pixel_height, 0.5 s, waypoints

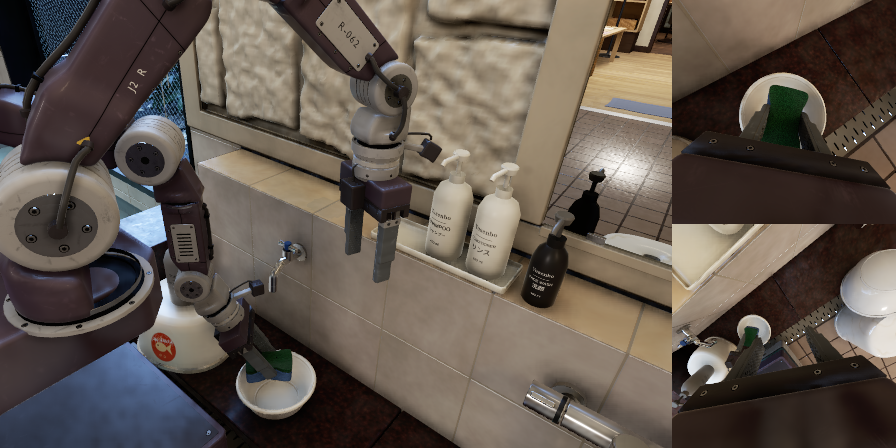R 64 389 573, 0 100 -1, 49 0 -87, 70. L -109 739 687, 50 87 6, 11 0 -99, 47. Camera 851, 2 50 87, 100 -4 0

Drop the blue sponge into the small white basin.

R366258462 L274379057500500500498
